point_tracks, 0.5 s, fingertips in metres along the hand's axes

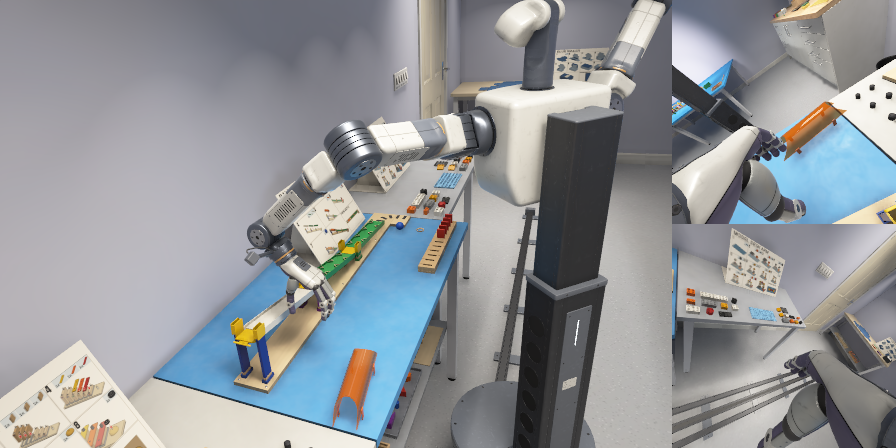R 853 -334 1752, 9 90 42, -33 -37 87, 96, tips 15 -12 123, 21 106 124, 4 106 125, -13 107 122, -28 104 102. L -67 215 1181, 6 94 34, -92 -8 38, 72, tips 15 -3 125, 21 -90 126, 4 -90 126, -12 -91 122, -28 -92 108. Base. Camera 842, -9 -90 -42
0: (574.0, 97.6, 1.701)
1: (582.4, 134.4, 1.701)
2: (558.4, 127.8, 1.802)
3 thumb: (0.015, -0.012, 0.123)
4 index: (0.021, 0.106, 0.124)
5 middle: (0.004, 0.106, 0.125)
6 ring: (-0.013, 0.107, 0.122)
7 little: (-0.028, 0.104, 0.102)
10: (303.6, 266.1, 1.141)
11: (290.8, 307.9, 1.199)
12: (324.7, 313.5, 1.164)
13 thumb: (0.015, -0.003, 0.125)
14 index: (0.021, -0.090, 0.126)
15 middle: (0.004, -0.090, 0.126)
16 ring: (-0.012, -0.091, 0.122)
17 little: (-0.028, -0.092, 0.108)
base: (0.000, 0.000, 0.000)

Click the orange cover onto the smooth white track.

0: (573.9, 97.5, 1.701)
1: (582.4, 134.3, 1.701)
2: (558.4, 127.8, 1.802)
10: (337.6, 298.7, 1.058)
11: (323.0, 340.8, 1.120)
12: (361.5, 345.7, 1.092)
14 index: (0.021, -0.091, 0.126)
17 little: (-0.028, -0.093, 0.108)
